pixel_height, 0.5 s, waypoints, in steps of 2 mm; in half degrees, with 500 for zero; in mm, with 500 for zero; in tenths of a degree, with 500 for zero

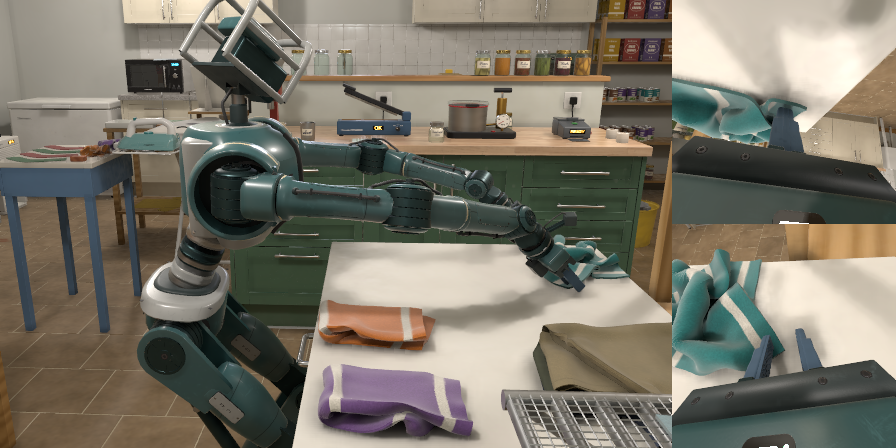R 514 494 1244, 69 70 18, 25 0 -97, 33. L 506 493 1503, 67 73 -16, 23 0 97, 0. Base. Camera 1312, 0 28 96, 100 0 0

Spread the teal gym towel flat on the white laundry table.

R563287407498507501499 L524245407500494501500 B500500500
